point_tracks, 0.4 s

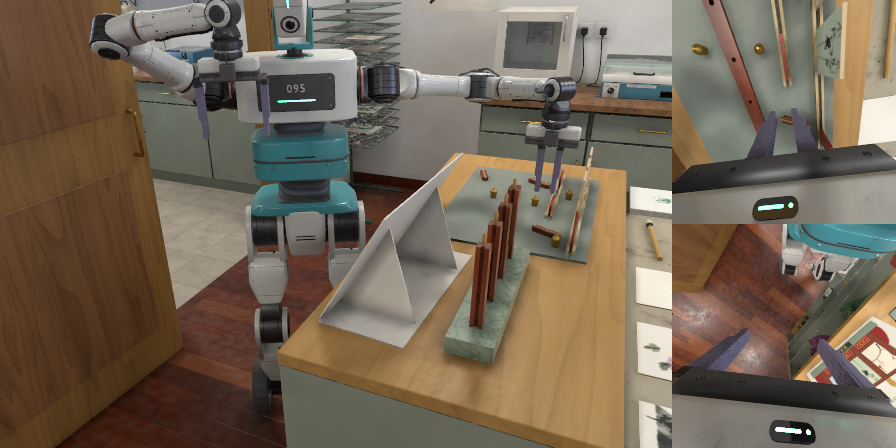R -230 -214 1273, 3 91 42, 100 -5 3, 128. L 561 -98 1472, 1 93 38, 89 17 -42, 28. Base. Camera 663, -3 -91 -42
0: (229.8, 78.0, 1.222)
1: (203.6, 132.1, 1.271)
2: (267.7, 129.3, 1.275)
10: (550.7, 142.6, 1.427)
11: (553.7, 187.7, 1.462)
12: (535.0, 185.3, 1.482)
base: (0.000, 0.000, 0.000)

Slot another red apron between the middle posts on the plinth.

0: (229.8, 78.1, 1.222)
1: (203.6, 132.2, 1.271)
2: (267.7, 129.4, 1.275)
10: (559.0, 142.6, 1.492)
11: (562.0, 185.2, 1.532)
12: (544.0, 182.9, 1.552)
